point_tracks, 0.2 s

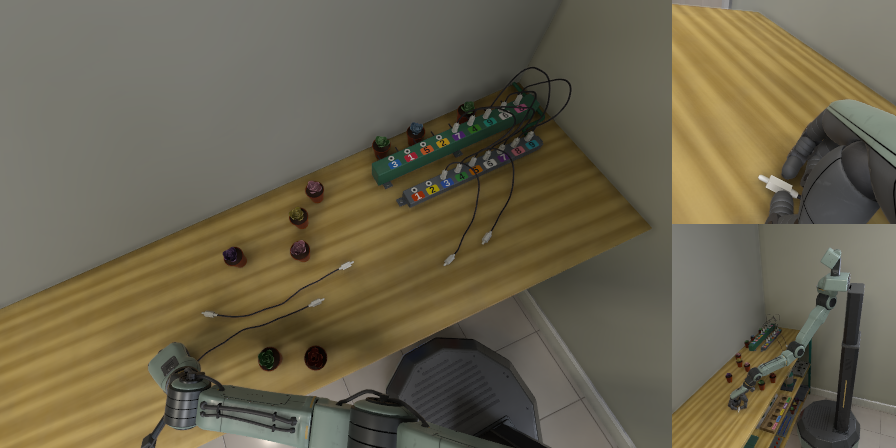R -378 375 804, -5 54 84, -74 -59 32, 6, tips 22 38 129, 24 74 131, 7 52 89, -13 48 80. Base. Camera 840, -11 -37 -92
0: (161.8, 368.1, 0.702)
1: (184.1, 379.9, 0.799)
2: (177.8, 372.0, 0.808)
3: (0.022, 0.038, 0.129)
4: (0.024, 0.074, 0.131)
5: (0.007, 0.052, 0.089)
6: (-0.013, 0.048, 0.080)
base: (0.000, 0.000, 0.000)

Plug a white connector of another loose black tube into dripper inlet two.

0: (162.0, 368.1, 0.703)
1: (183.9, 379.3, 0.800)
2: (178.4, 372.6, 0.807)
3: (0.022, 0.039, 0.129)
4: (0.024, 0.068, 0.131)
